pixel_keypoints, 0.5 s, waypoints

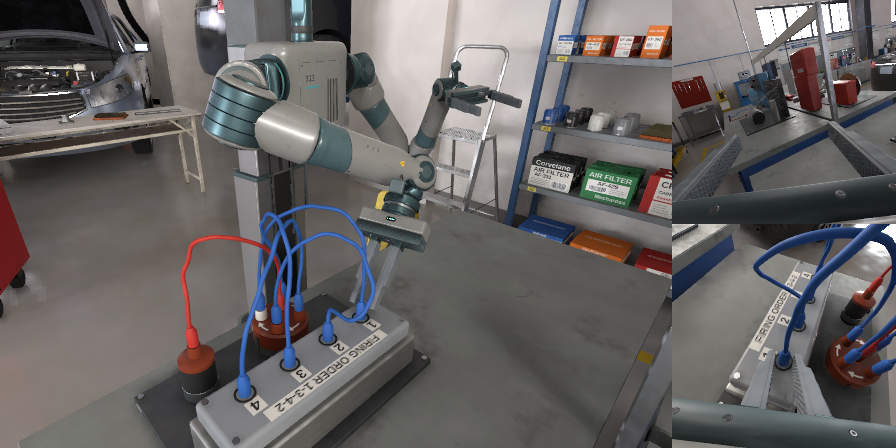R 52 136 713, -37 90 -22, -85 -24 47, 25. L 460 -333 1141, 35 47 -81, -93 24 -27, 128. Base. Camera 573, 1 -90 -44

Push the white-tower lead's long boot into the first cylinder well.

R561449485560551522530538531 L633311500638331500680318500 B500500500
